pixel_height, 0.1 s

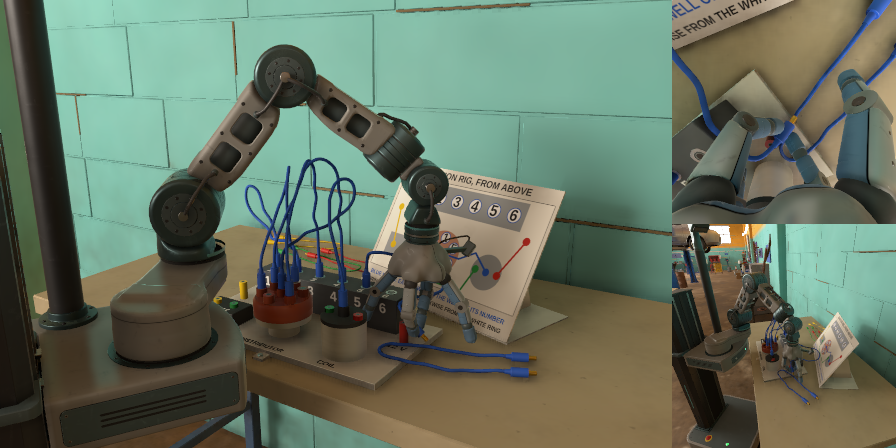R 134 491 1077, -4 100 1, -42 -1 -91, 9, tips 0 -13 156, 97 0 155, 0 15 157, -98 0 155. Base. Camera 529, -1 27 96, 100 2 0

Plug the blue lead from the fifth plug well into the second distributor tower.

R414325035500500500491t500516491i500500500m500471480r500500500 B500500500
